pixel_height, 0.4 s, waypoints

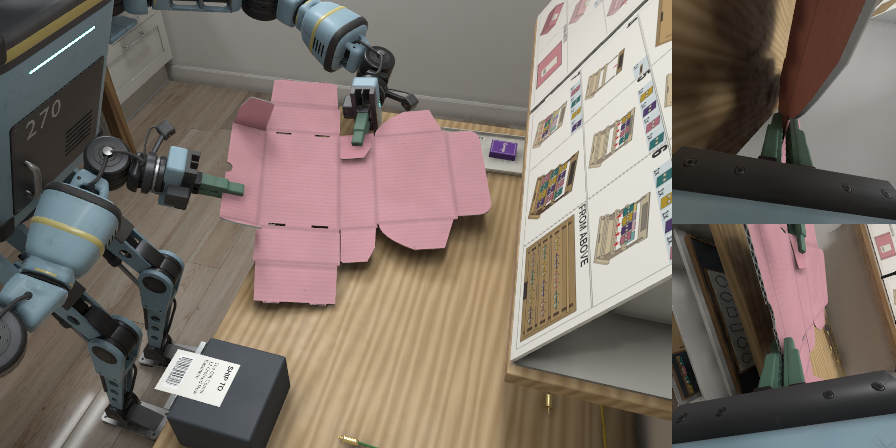R -190 595 719, 91 40 11, 41 -88 -23, 3. L 24 593 850, -20 22 -95, -12 -97 -20, 7. Base. Camera 682, -2 69 73, 100 3 0

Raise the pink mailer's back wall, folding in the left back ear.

R236195076493501528497 L357150083491517461493 B500500500
